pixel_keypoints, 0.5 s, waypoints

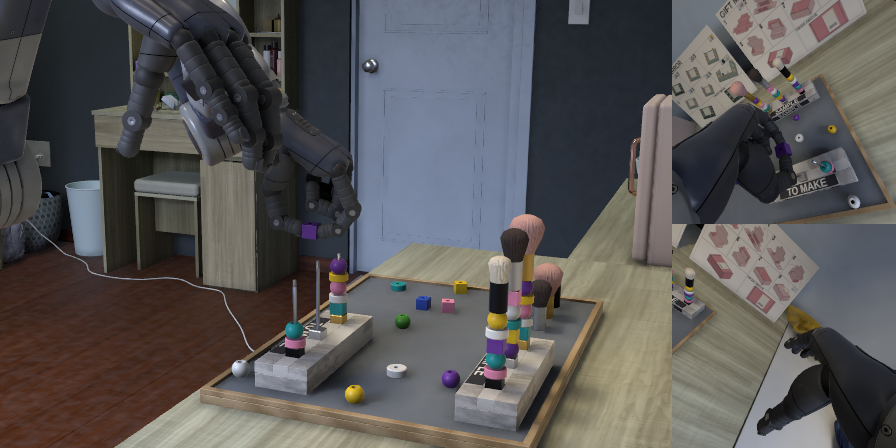R -102 -57 708, -1 98 22, 92 9 -37, 96, tips 15 -12 123, 21 106 124, 4 106 125, -13 107 122, -28 104 102. L -24 17 1003, 0 98 22, -97 -5 24, 5, tips 18 -33 106, 18 -60 108, 6 -45 65, -10 -41 59, -22 -41 53. Base. Camera 1198, 1 -98 -22

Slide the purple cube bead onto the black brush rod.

R357139500295376500431390500 L458385491451555492468556491t500500499i500504498m500500500r500501500l500500500 B500500500
